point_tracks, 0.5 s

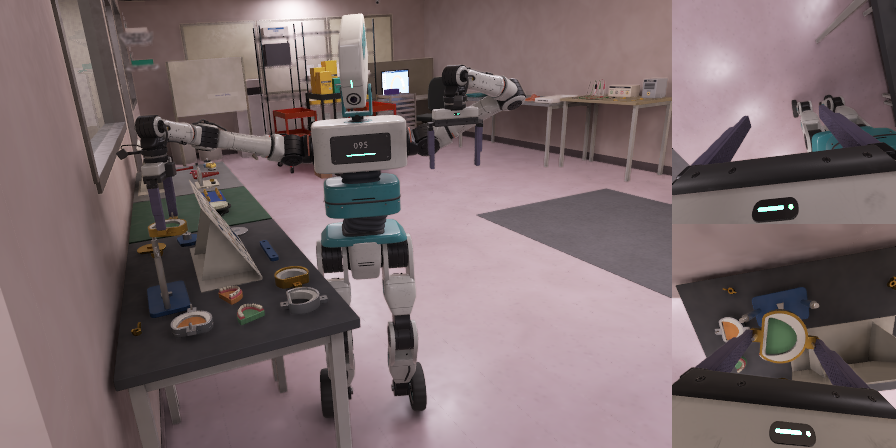R -481 -15 1382, 7 95 32, -6 -31 95, 116. L 367 -188 1500, 7 95 32, -100 8 0, 128. Base. Camera 1498, -7 -95 -32
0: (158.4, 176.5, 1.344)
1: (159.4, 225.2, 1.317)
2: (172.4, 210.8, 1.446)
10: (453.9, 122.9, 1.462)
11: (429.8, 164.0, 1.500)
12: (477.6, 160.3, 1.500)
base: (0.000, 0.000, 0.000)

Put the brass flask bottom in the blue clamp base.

0: (157.4, 200.1, 1.358)
1: (148.3, 247.8, 1.344)
2: (180.9, 233.0, 1.447)
10: (454.1, 122.9, 1.463)
11: (430.0, 163.9, 1.501)
12: (477.7, 160.3, 1.501)
